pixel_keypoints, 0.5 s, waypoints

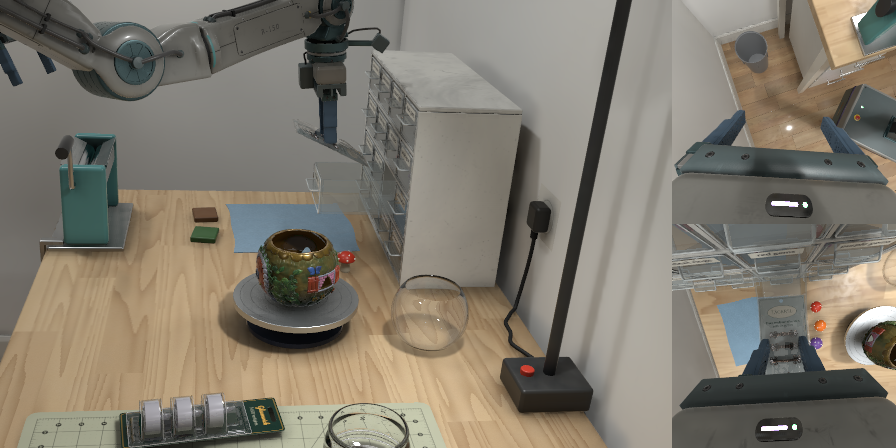R -13 -153 1373, 2 91 41, 14 40 -91, 42. L -630 -314 1725, 36 89 27, -26 37 -89, 110. Camera 614, 7 -92 -39

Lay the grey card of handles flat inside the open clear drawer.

R507310522517402520523419524 L172191500180284500216264500
